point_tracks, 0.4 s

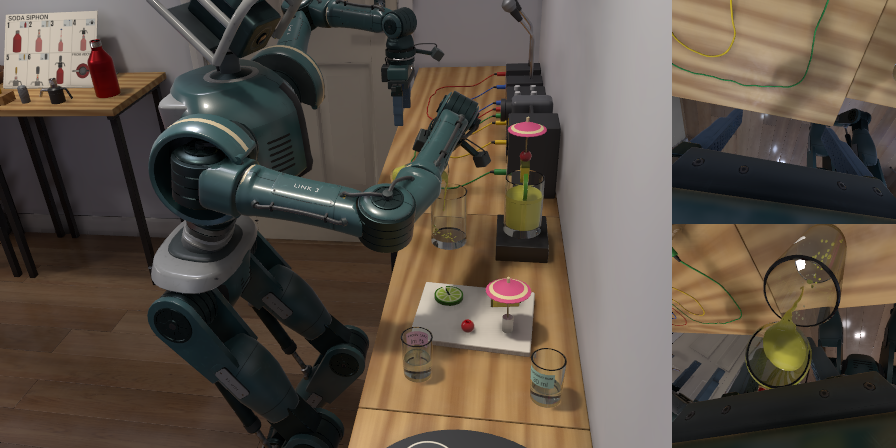R 180 -106 1380, -18 45 87, -31 82 -48, 55. L 160 -270 1604, 8 87 49, -23 49 -84, 110. Base. Camera 742, -8 -87 -49
0: (441.1, 138.9, 1.275)
1: (426.8, 157.3, 1.398)
2: (417.9, 185.9, 1.362)
10: (399.9, 61.1, 1.545)
11: (397.4, 120.4, 1.549)
12: (405.7, 101.3, 1.658)
base: (0.000, 0.000, 0.000)

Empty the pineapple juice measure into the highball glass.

0: (447.0, 144.7, 1.273)
1: (426.5, 158.6, 1.394)
2: (417.1, 183.2, 1.366)
10: (399.9, 61.1, 1.545)
11: (397.4, 120.4, 1.549)
12: (405.6, 101.3, 1.658)
